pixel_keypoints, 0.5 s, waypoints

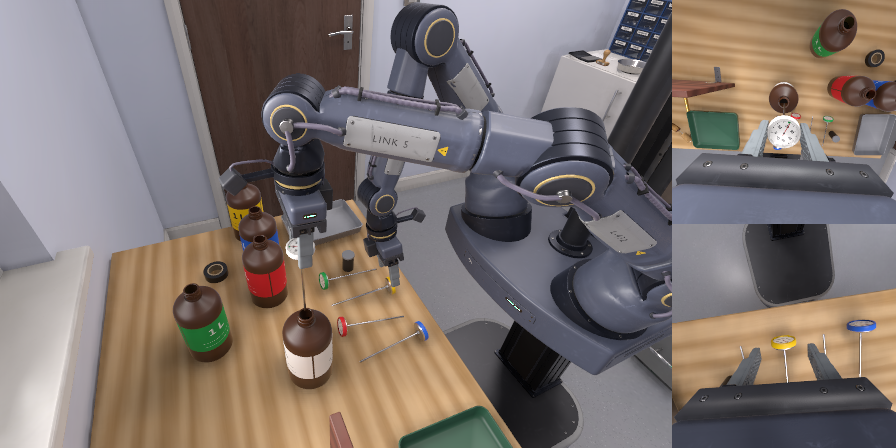R 129 117 937, 19 79 59, 28 53 -80, 66. L -55 38 591, -3 77 63, -32 -61 73, 43. Camera 764, 0 -77 -64

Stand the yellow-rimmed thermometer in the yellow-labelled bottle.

R547537532549580513556599548 L466513608464578582470608608
